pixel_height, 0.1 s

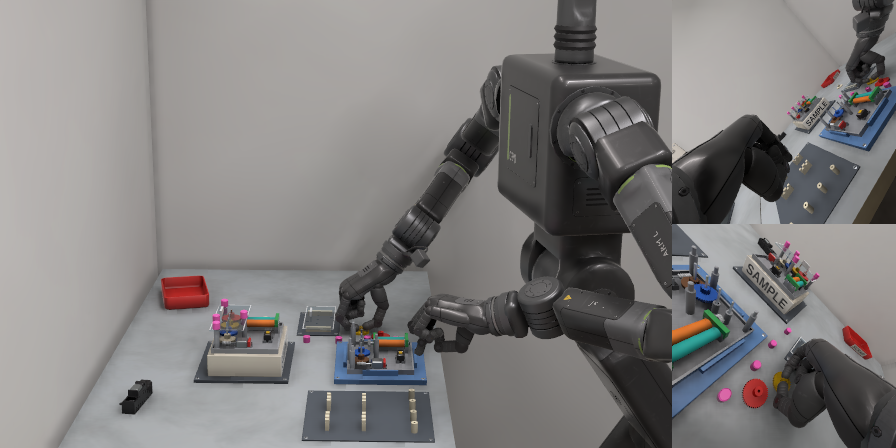R 45 760 1974, -4 100 -1, -98 -4 -20, 0, tips 18 36 106, 19 56 108, 7 44 65, -10 42 59, -22 41 53. L 134 655 1625, -55 82 17, 70 56 -43, 0, tips 21 -44 80, 17 -48 125, 6 -44 74, -10 -40 66, -22 -39 59. Base. Camera 762, 0 27 96, 100 0 0

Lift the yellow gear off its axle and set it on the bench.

R359332001500500500502t500498500i500502500m500499501r500499501l500499501 L421348107t500500499i500500500m500500500r500500500l500500500 B500500500
